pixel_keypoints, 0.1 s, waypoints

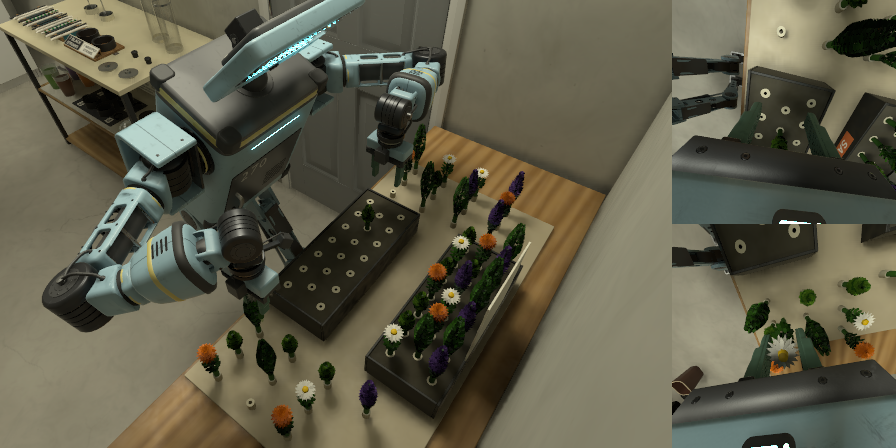R -161 158 915, 0 67 75, 80 45 -40, 33. L 136 -128 1218, 1 66 75, 79 45 -41, 60. Base. Camera 1014, -1 -67 -75

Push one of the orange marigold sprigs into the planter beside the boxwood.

R433537537432581532448597536 L560353523570416521543397523 B499500500
